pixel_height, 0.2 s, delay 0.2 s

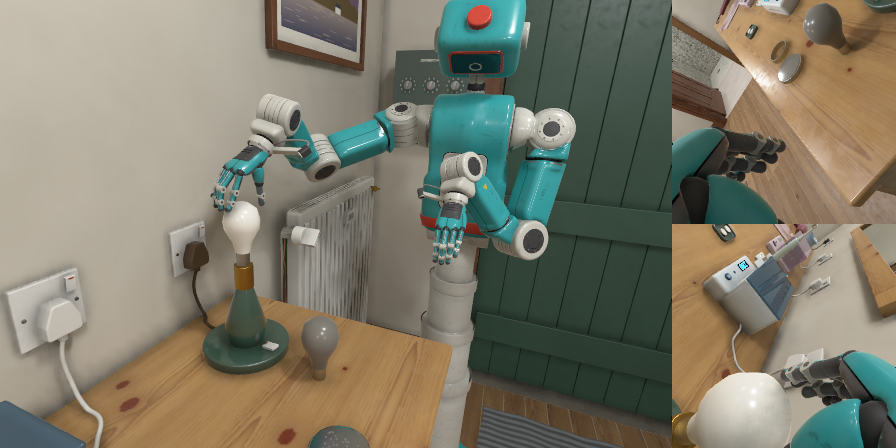R -141 158 598, -8 100 -5, -55 -9 -83, 63, tips 10 -8 81, 12 66 83, 2 70 83, -9 70 80, -18 68 68. L 202 258 671, 0 100 0, 40 0 92, 63, tips 10 8 81, 14 -69 82, 3 -70 83, -8 -70 80, -19 -69 68. Camera 420, 1 30 95, 100 -3 0

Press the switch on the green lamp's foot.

R244186290500500500500t500499500i501503499m500500500r500501500l500500500 L440251162500500500500
